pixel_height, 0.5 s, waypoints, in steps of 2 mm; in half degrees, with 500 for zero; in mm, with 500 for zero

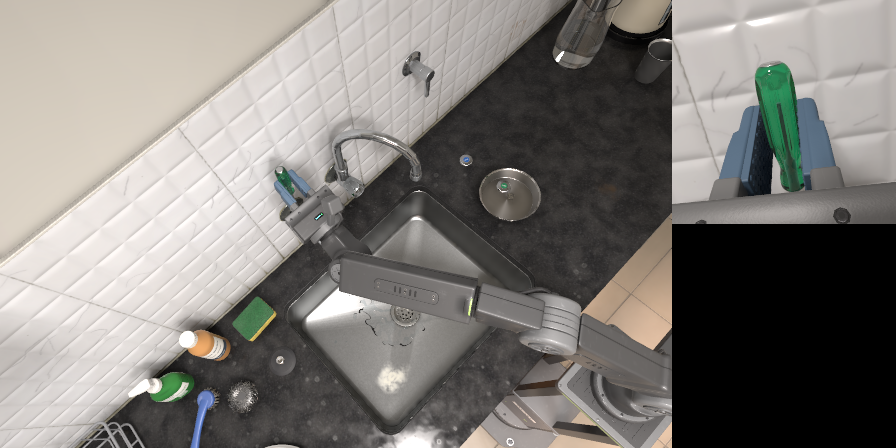R -182 660 365, -62 -32 72, 76 0 65, 21. Camera 1914, -13 91 39, 99 14 0

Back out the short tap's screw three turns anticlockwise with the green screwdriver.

R288186625501554505479
